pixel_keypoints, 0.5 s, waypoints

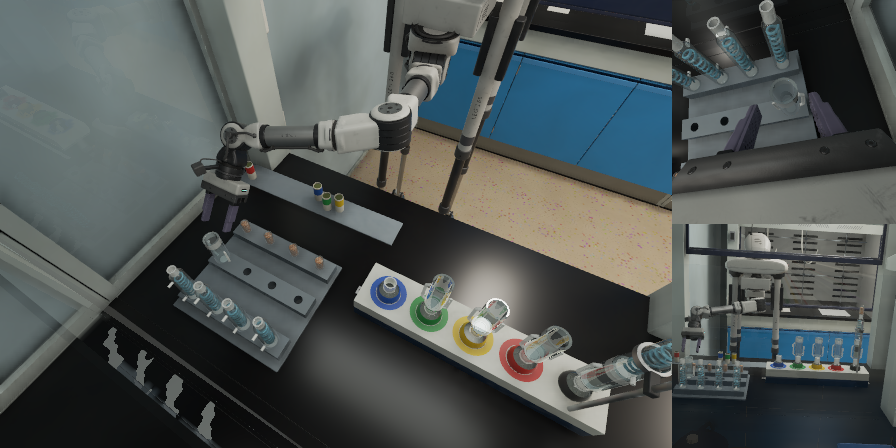R -307 -6 864, -32 92 24, -87 -39 32, 62. Base. Camera 862, -4 -57 -82

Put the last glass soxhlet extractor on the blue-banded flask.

R387460515 B500500500
